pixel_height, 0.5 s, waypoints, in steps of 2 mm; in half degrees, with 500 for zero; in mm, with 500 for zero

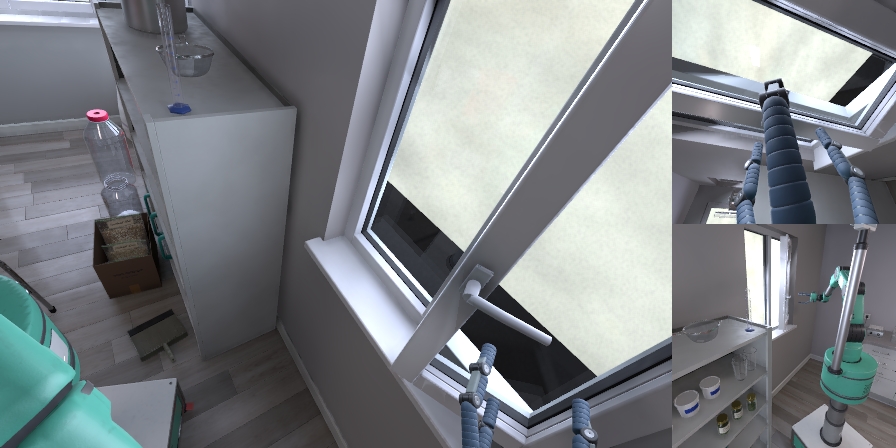R 299 380 153, 54 0 84, 73 50 -46, 109. Camera 1803, 12 68 73, 98 -18 0

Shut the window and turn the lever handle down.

R526323711500500500455
